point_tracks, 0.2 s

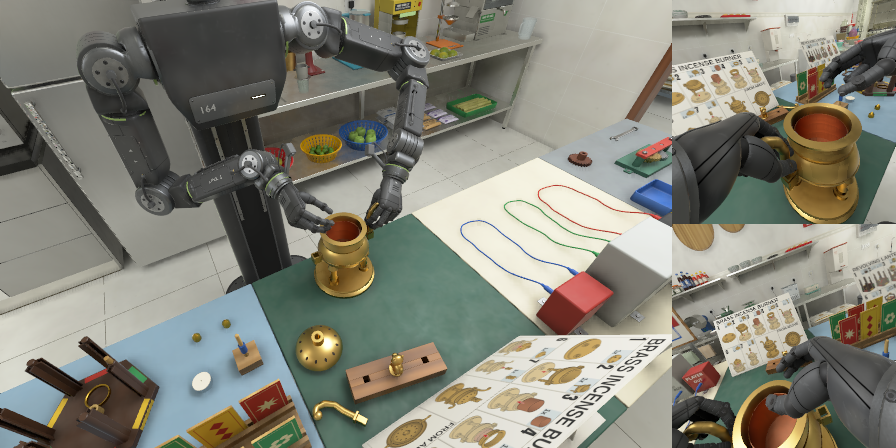R -18 -14 714, 88 35 31, -2 69 -72, 31, tips 13 18 104, 20 61 105, 5 61 105, -8 34 56, -18 32 50. L 80 -9 795, -50 70 51, -11 -64 76, 5, tips 13 -32 104, 18 -48 104, 5 -51 104, -8 -34 56, -17 -33 50. Base. Camera 705, -4 -72 -69
0: (276.2, 196.3, 0.676)
1: (327.4, 209.1, 0.732)
2: (326.6, 224.5, 0.696)
3: (0.013, 0.018, 0.104)
4: (0.020, 0.061, 0.105)
5: (0.005, 0.061, 0.105)
6: (-0.008, 0.034, 0.056)
7: (-0.018, 0.032, 0.050)
10: (396.4, 182.3, 0.734)
11: (366.4, 216.3, 0.804)
12: (368.3, 222.6, 0.785)
13: (0.013, -0.032, 0.104)
14: (0.018, -0.048, 0.104)
15: (0.005, -0.051, 0.104)
16: (-0.008, -0.034, 0.056)
17: (-0.017, -0.033, 0.050)
base: (0.000, 0.000, 0.000)

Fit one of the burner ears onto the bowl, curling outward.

0: (276.1, 196.3, 0.676)
1: (327.3, 209.0, 0.732)
2: (326.5, 224.5, 0.696)
5: (0.005, 0.062, 0.105)
6: (-0.008, 0.034, 0.055)
10: (395.7, 183.1, 0.735)
11: (366.0, 217.6, 0.804)
12: (367.5, 222.6, 0.788)
13: (0.011, -0.044, 0.100)
14: (0.017, -0.045, 0.104)
15: (0.005, -0.043, 0.100)
